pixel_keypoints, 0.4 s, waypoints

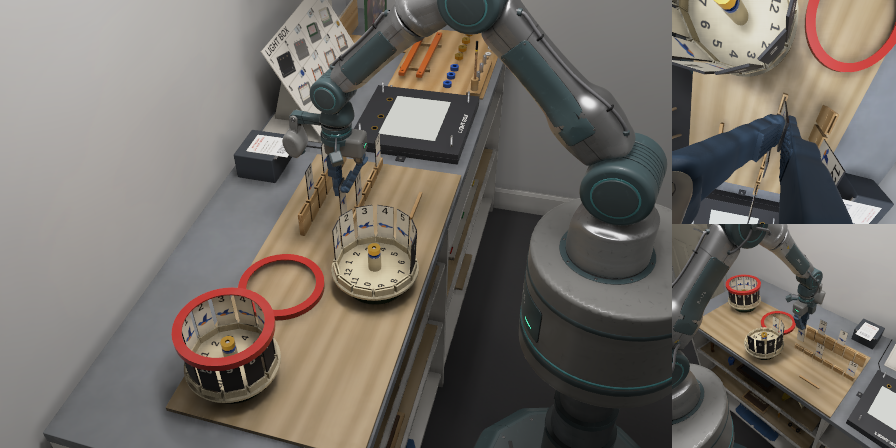R 11 -79 1647, 6 76 65, -95 -16 28, 2. Base. Camera 1175, -7 -75 -65

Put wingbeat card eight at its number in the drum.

R503329450510402453503402451 B500500500
